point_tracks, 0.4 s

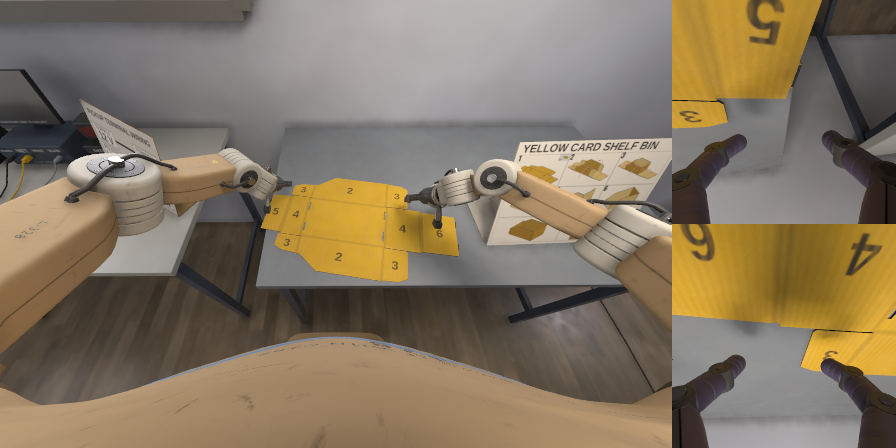R 277 -71 735, 4 2 100, -99 -10 4, 70, tips 0 -44 146, 0 42 147. L -212 -135 783, -12 -15 98, -99 2 -12, 70, tips 0 44 146, 0 -43 147. Base. Head 0 57. Camera 1435, 0 -54 -84
0: (437.2, 195.2, 0.615)
1: (436.2, 202.0, 0.733)
2: (407.8, 199.2, 0.737)
3: (0.000, -0.044, 0.146)
4: (0.000, 0.042, 0.147)
10: (266.4, 182.3, 0.665)
11: (258.8, 183.2, 0.778)
12: (286.0, 183.2, 0.788)
13: (0.000, 0.044, 0.146)
14: (0.000, -0.043, 0.147)
base: (0.000, 0.000, 0.000)
head: (-0.001, 0.995)

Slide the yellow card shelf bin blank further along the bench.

0: (439.8, 193.9, 0.625)
1: (442.3, 198.0, 0.739)
2: (413.0, 198.5, 0.750)
4: (0.000, 0.043, 0.147)
10: (266.4, 182.3, 0.665)
11: (258.7, 183.2, 0.777)
12: (286.0, 183.3, 0.788)
